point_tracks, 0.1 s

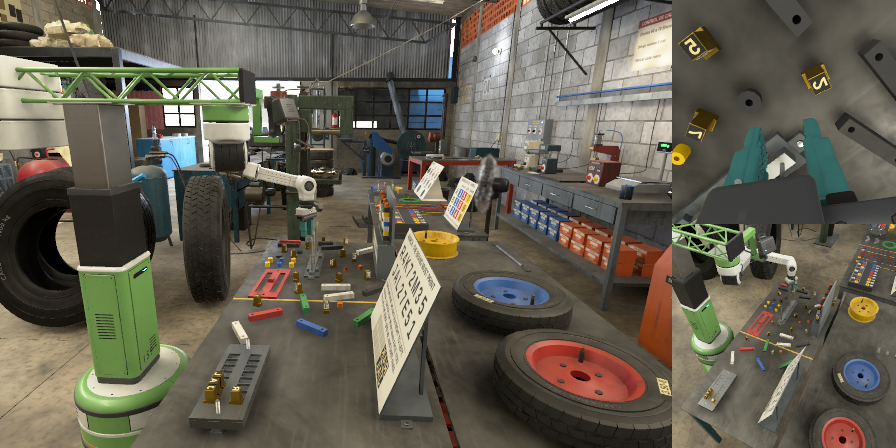R -134 43 1821, -1 97 25, 57 -20 80, 32. Base. Camera 588, 1 -97 -25
0: (305.4, 206.7, 1.792)
1: (302.0, 233.6, 1.800)
2: (309.3, 231.1, 1.842)
base: (0.000, 0.000, 0.000)

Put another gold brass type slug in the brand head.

0: (306.8, 207.8, 1.828)
1: (304.5, 234.3, 1.835)
2: (309.5, 231.5, 1.882)
